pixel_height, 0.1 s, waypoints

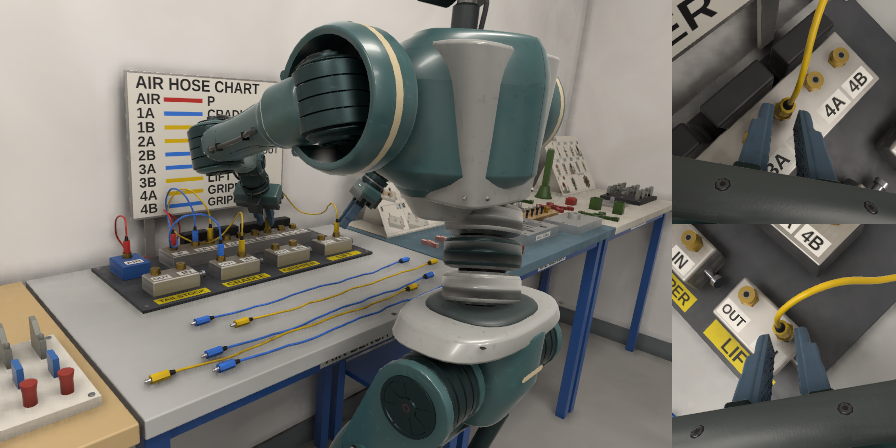R 39 329 1277, -55 83 -9, -17 0 99, 20. L -164 330 1256, 12 81 58, 98 -1 -20, 20. Base. Camera 408, 1 25 97, 100 -6 0

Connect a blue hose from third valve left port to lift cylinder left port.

R357200139505497490503 L261201136489503505503 B500499500
